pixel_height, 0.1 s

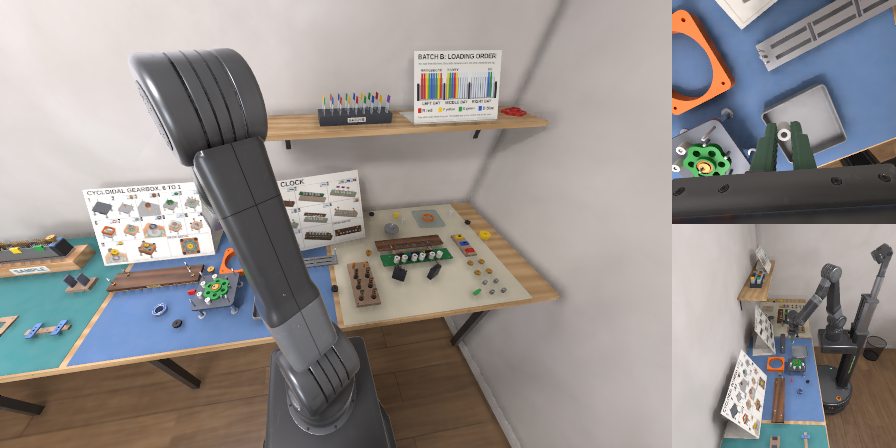R -238 575 475, 1 100 0, 98 -1 -22, 14. Base. Head -9 41. Camera 723, 0 66 75, 100 0 0

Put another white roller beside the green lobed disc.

R248260147500500501487
